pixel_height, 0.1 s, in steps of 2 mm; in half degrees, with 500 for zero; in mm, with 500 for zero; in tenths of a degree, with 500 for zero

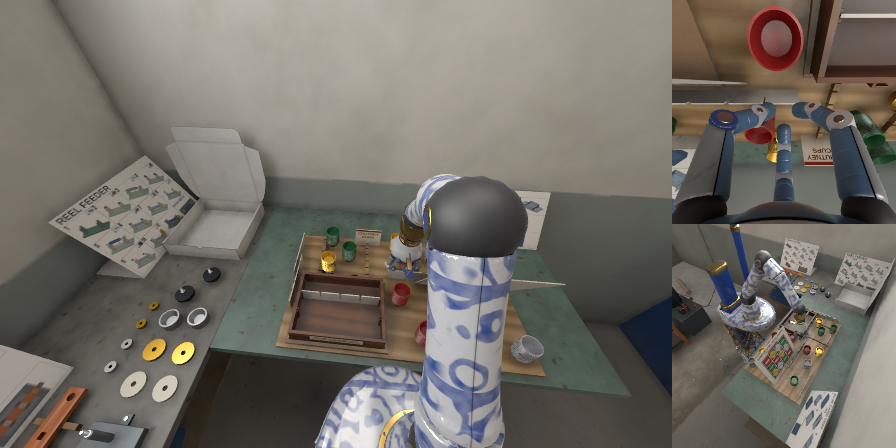R 204 628 477, 2 99 15, -81 -8 58, 22, tips 0 -19 146, 16 10 147, -16 9 146. Base. Camera 1567, 0 68 73, 100 0 0

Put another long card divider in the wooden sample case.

R401263469501499500501t500501500i500500500m500500500 B500500500
